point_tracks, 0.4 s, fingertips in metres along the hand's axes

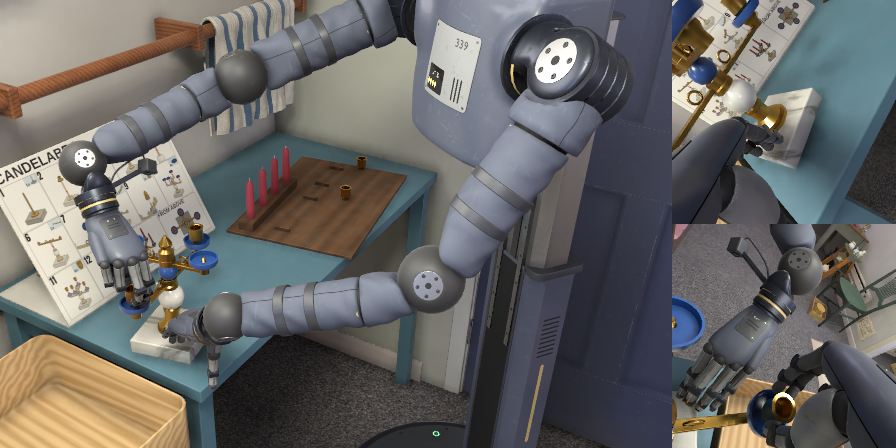R -333 109 1208, -3 87 49, 63 40 -67, 27, tips 15 25 124, 23 67 126, 6 67 126, -10 40 66, -22 39 60. L -238 235 1282, -19 81 56, 50 57 -66, 96, tips 15 12 123, 21 -106 124, 4 -107 125, -13 -107 122, -28 -104 102. Base. Camera 882, 3 -87 -49
0: (124.7, 226.3, 1.149)
1: (126.8, 283.0, 1.224)
2: (139.4, 296.1, 1.192)
3 thumb: (0.015, 0.025, 0.124)
4 index: (0.023, 0.067, 0.126)
5 middle: (0.006, 0.067, 0.126)
6 ring: (-0.010, 0.040, 0.066)
7 little: (-0.022, 0.039, 0.060)
10: (204.9, 306.1, 1.215)
11: (211.6, 380.9, 1.244)
12: (186.8, 335.1, 1.320)
13 thumb: (0.015, 0.012, 0.123)
14 index: (0.021, -0.106, 0.124)
15 middle: (0.004, -0.107, 0.125)
16 ring: (-0.013, -0.107, 0.122)
17 little: (-0.028, -0.104, 0.102)
base: (0.000, 0.000, 0.000)

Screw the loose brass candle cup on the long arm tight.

0: (123.6, 226.2, 1.148)
1: (128.5, 285.5, 1.217)
2: (135.6, 293.2, 1.198)
3 thumb: (0.016, 0.029, 0.124)
4 index: (0.024, 0.062, 0.125)
5 middle: (0.006, 0.062, 0.125)
10: (202.9, 308.2, 1.215)
11: (209.2, 382.9, 1.244)
12: (185.6, 336.7, 1.321)
14 index: (0.021, -0.105, 0.124)
15 middle: (0.004, -0.106, 0.126)
